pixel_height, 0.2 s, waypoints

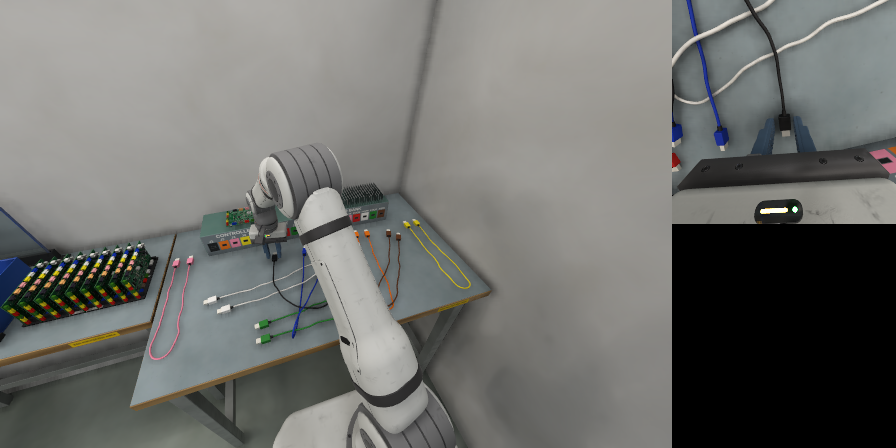R -215 614 580, 0 100 -1, -99 0 -11, 27. Base. Camera 644, 0 64 77, 100 0 0

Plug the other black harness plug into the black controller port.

R273256017500500500500 B500500500
